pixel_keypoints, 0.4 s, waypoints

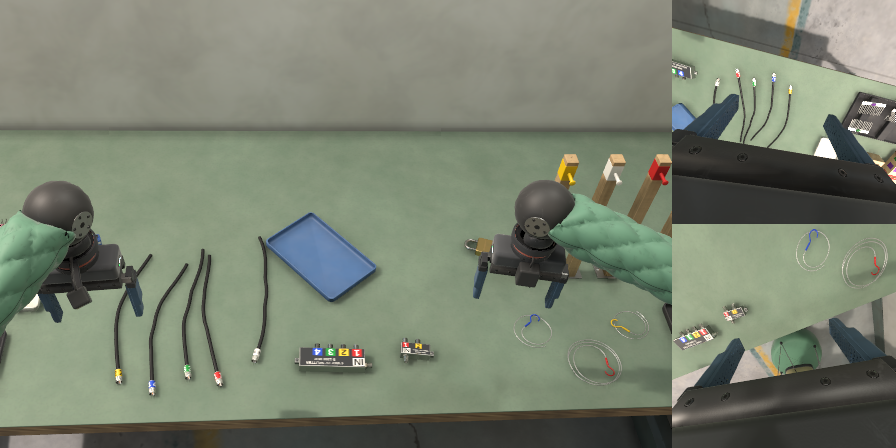R 297 118 1370, -6 67 74, 99 13 -3, 110. L -356 128 1221, 3 68 74, -100 7 -2, 110. Camera 2099, 7 -67 -74

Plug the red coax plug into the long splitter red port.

R692534500637596500714612500 L212566534212669522288606535
